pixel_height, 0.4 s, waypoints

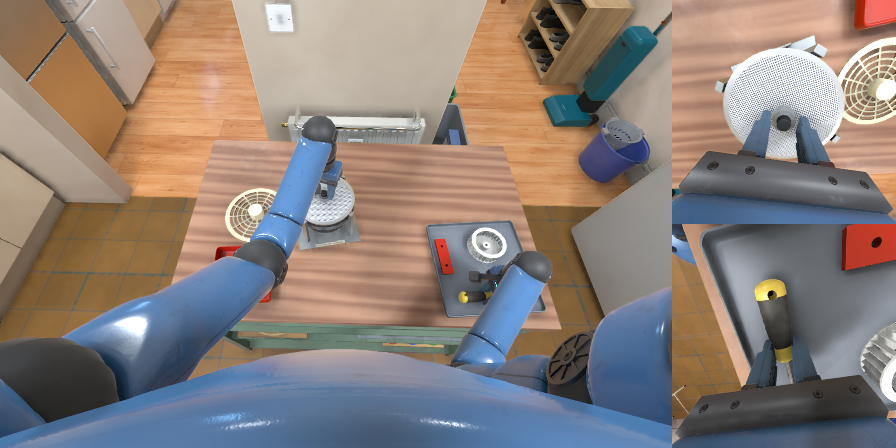R 433 856 243, 0 100 0, -6 0 100, 24. L -35 712 504, 0 100 0, -95 0 33, 37. Base. Head -1 61. Camera 873, 0 87 49, 100 0 0

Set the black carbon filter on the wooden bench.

R487295017500500500476 L323191160500500500463 B500500500
